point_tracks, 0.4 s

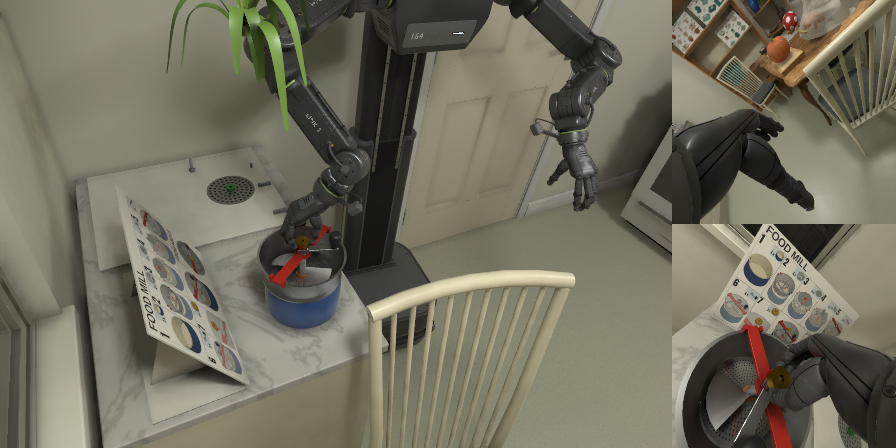R -72 37 1022, -5 75 65, -97 11 -20, 24, tips 12 21 104, 20 57 105, 5 58 105, -8 34 50, -18 33 45. L 531 -70 1108, -6 75 66, -33 -63 70, 81, tips 13 10 103, 18 -89 104, 3 -89 105, -11 -90 102, -24 -88 86. Base. Camera 898, 6 -75 -65
0: (302.0, 195.9, 0.944)
1: (311.7, 239.0, 1.027)
2: (291.5, 241.4, 1.018)
3: (0.012, 0.021, 0.104)
4: (0.020, 0.057, 0.105)
5: (0.005, 0.058, 0.105)
6: (-0.008, 0.034, 0.050)
7: (-0.018, 0.033, 0.045)
10: (584.0, 148.9, 1.029)
11: (549.4, 180.6, 1.143)
12: (578.1, 206.2, 1.072)
13: (0.013, 0.010, 0.103)
14: (0.018, -0.089, 0.104)
15: (0.003, -0.089, 0.105)
16: (-0.011, -0.090, 0.102)
17: (-0.024, -0.088, 0.086)
base: (0.000, 0.000, 0.000)

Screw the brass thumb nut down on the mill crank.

0: (302.8, 195.7, 0.943)
1: (308.5, 242.1, 1.018)
2: (295.4, 237.9, 1.025)
3: (0.013, 0.022, 0.104)
5: (0.006, 0.058, 0.105)
7: (-0.018, 0.033, 0.044)
10: (584.1, 148.8, 1.029)
11: (549.5, 180.5, 1.143)
12: (578.2, 206.2, 1.072)
